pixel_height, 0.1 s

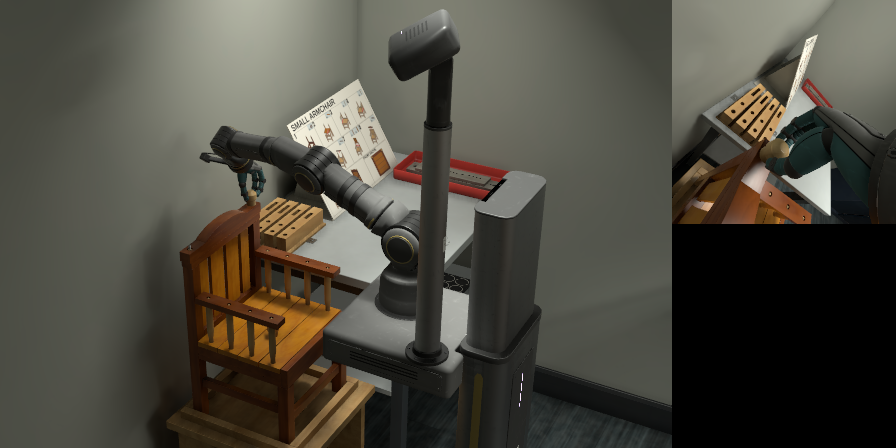R -217 1258 2501, -1 100 0, 54 0 84, 23, tips 12 20 104, 17 56 105, 3 56 105. Base. Camera 1782, 0 47 88, 100 0 0

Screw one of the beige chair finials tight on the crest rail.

R250193524500500499485t502514496i500492498m500497499 B500500500
